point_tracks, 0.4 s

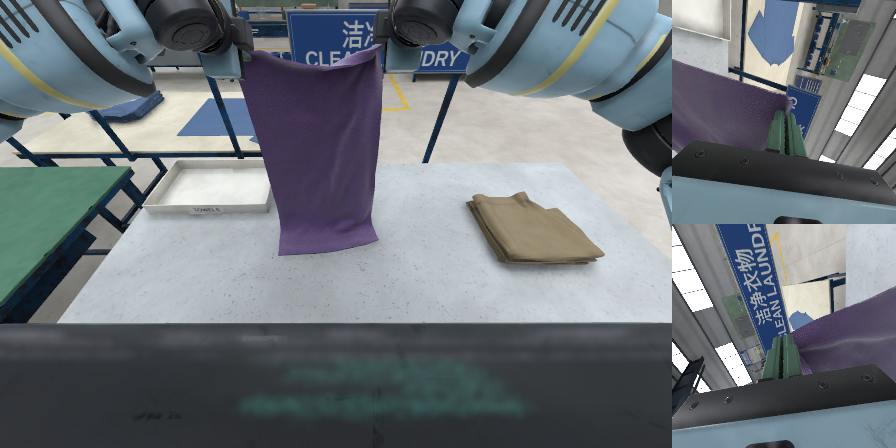R 101 -338 423, -3 -45 89, 1 89 45, 2. L -176 -325 424, 0 -42 91, 0 -91 -42, 3. Base. Head 0 50. Camera 617, 0 -64 -77
0: (408.5, 20.9, 0.316)
1: (388.9, 36.3, 0.418)
2: (387.7, 51.1, 0.428)
10: (210.3, 27.7, 0.315)
11: (241.2, 43.8, 0.420)
12: (243.3, 58.5, 0.429)
base: (0.000, 0.000, 0.000)
head: (-0.002, 0.872)

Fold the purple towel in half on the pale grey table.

0: (398.1, 42.6, 0.360)
1: (382.8, 50.3, 0.461)
2: (381.9, 62.1, 0.470)
10: (225.7, 49.2, 0.360)
11: (250.0, 57.7, 0.463)
12: (251.6, 69.4, 0.472)
